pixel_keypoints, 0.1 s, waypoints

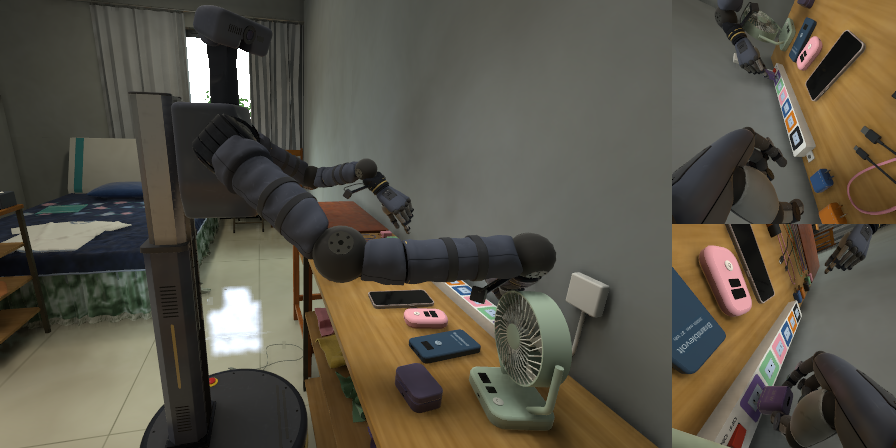R 383 183 716, 51 78 36, -22 -28 93, 12, tips 14 33 123, 15 74 124, 7 45 62, -10 43 56, -22 42 51. L 214 12 1082, 43 79 44, -41 -26 87, 27, tips 15 -17 125, 15 -76 125, 7 -43 74, -10 -40 66, -22 -39 59. Base. Camera 442, 3 -96 -28

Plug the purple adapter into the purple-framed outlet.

R659568495681633504674626489t507539479i511444469r500500500l501498501 L550459500561502496568507504t500500500i500501500m500500500r500500500l500500500 B500500501
